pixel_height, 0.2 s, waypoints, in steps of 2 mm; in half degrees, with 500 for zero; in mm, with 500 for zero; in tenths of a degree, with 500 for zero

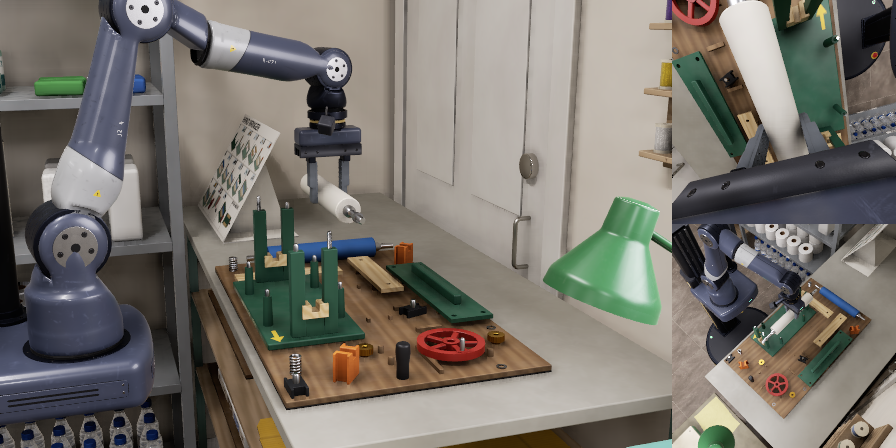R -16 309 1429, 0 100 0, -96 0 -28, 43. Base. Camera 1415, 0 25 97, 100 1 0

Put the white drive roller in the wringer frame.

R300189559500500500492 B500500500
